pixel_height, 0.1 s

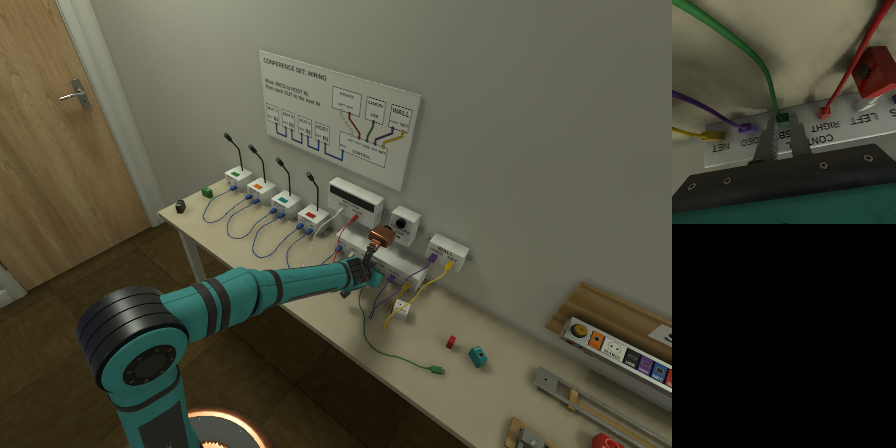R 176 843 733, 45 65 61, -80 -1 60, 16. Base. Camera 880, 3 65 76, 100 -5 0

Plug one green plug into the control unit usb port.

R375270036500500500484 B500500500
